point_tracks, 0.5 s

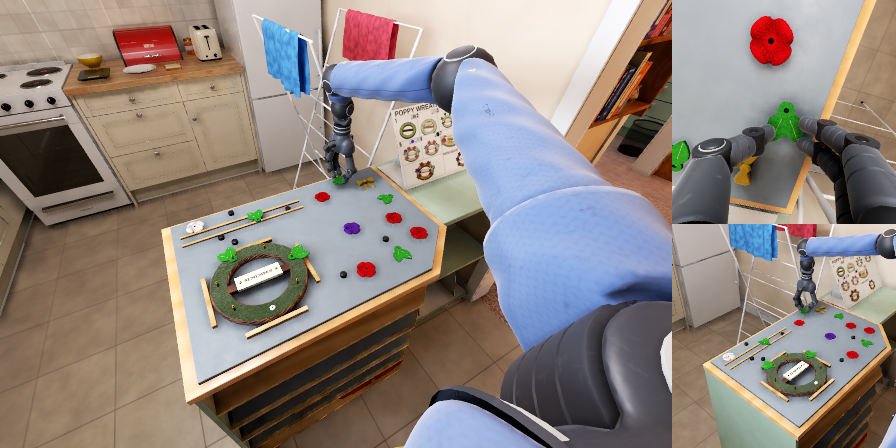R 21 -190 1132, 0 73 68, -65 -52 56, 29, tips 0 -23 177, 15 28 178, -15 28 179. Base. Camera 682, 0 -73 -68
0: (340.9, 146.1, 1.050)
1: (344.7, 176.9, 1.118)
2: (336.4, 171.6, 1.145)
3: (0.000, -0.023, 0.177)
4: (0.015, 0.028, 0.178)
5: (-0.015, 0.028, 0.179)
base: (0.000, 0.000, 0.000)

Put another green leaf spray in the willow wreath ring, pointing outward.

0: (317.9, 152.9, 0.953)
1: (323.2, 184.6, 1.028)
2: (315.4, 181.7, 1.042)
3: (0.000, -0.010, 0.172)
4: (0.015, 0.016, 0.175)
5: (-0.015, 0.017, 0.176)
